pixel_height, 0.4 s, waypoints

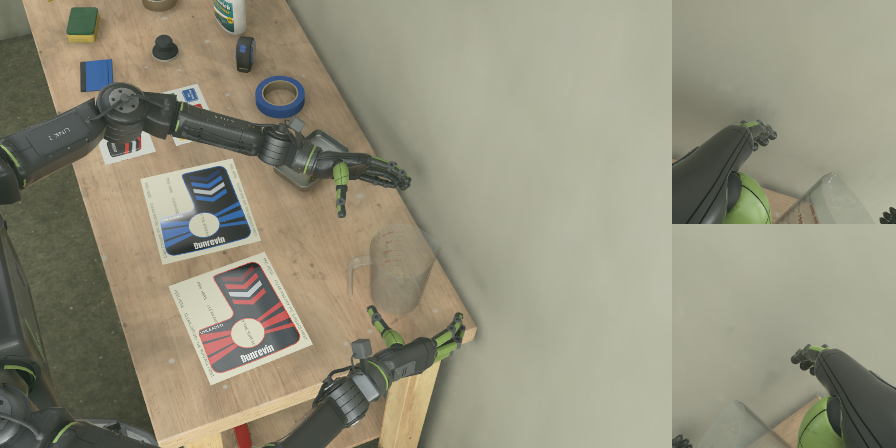R 179 1251 767, 11 20 97, 99 0 -11, 96, tips 13 -27 114, 21 120 115, 4 122 115, -12 122 112, -28 117 92. L 120 1254 1014, 53 22 -82, -84 0 -54, 96, tips 15 27 114, 21 -121 114, 4 -122 116, -12 -122 112, -28 -115 94. Camera 1399, 3 80 61, 100 -4 0

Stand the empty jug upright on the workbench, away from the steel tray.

done
